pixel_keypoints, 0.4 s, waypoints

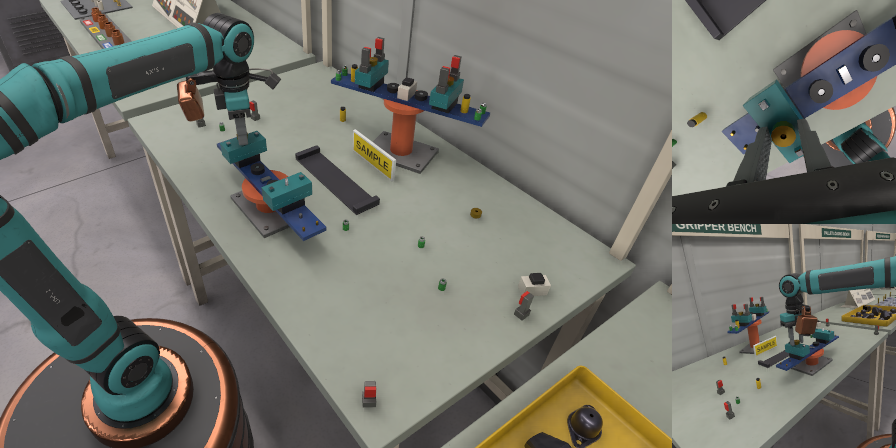R -215 -205 1167, 0 74 68, 24 66 -72, 32. Base. Camera 787, 0 -74 -67

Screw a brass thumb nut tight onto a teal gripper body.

R398294501401358498411373503 B500500500
